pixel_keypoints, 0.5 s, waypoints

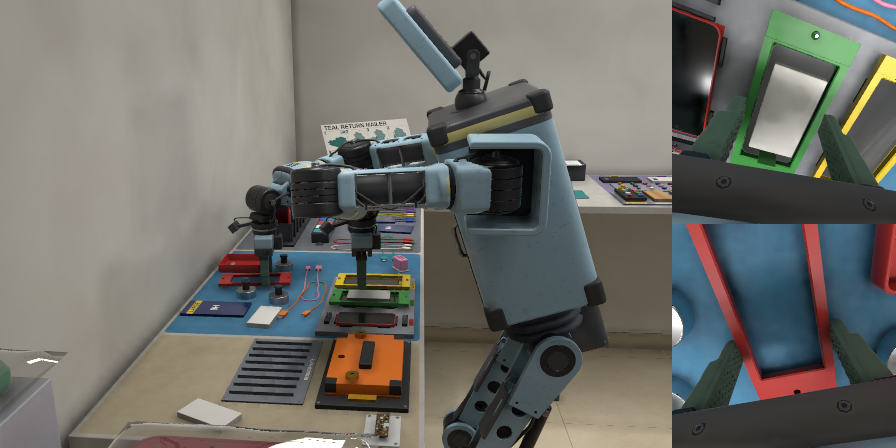R -183 138 1813, 2 96 27, 0 -27 96, 77. L 61 130 1624, 1 96 27, 1 -27 96, 66. Base. Camera 1486, -2 -96 -27

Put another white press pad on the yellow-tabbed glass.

R459478482460552484462537481 L467509477456576470481589484 B500500500
